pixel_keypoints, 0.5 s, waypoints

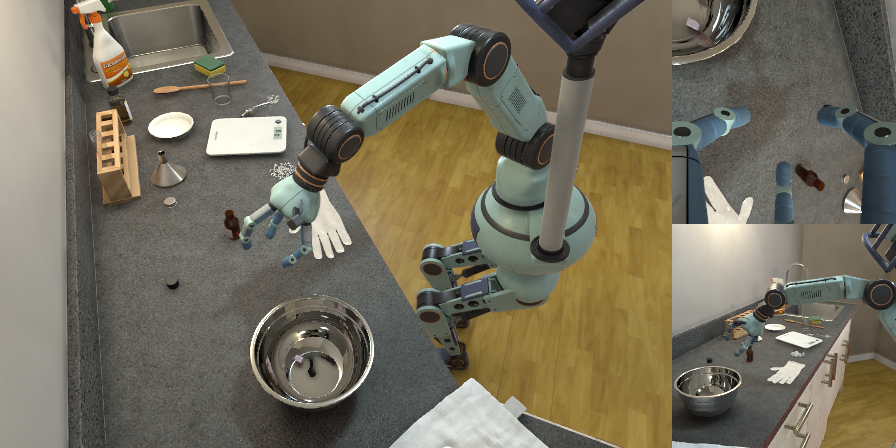R -127 41 905, -50 76 41, -77 -61 19, 75, tips 0 -45 146, 39 23 145, -39 23 145. Camera 838, -1 -68 -73

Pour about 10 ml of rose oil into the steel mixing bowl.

R435412596430509590389455595t500488501i510506501m490506501
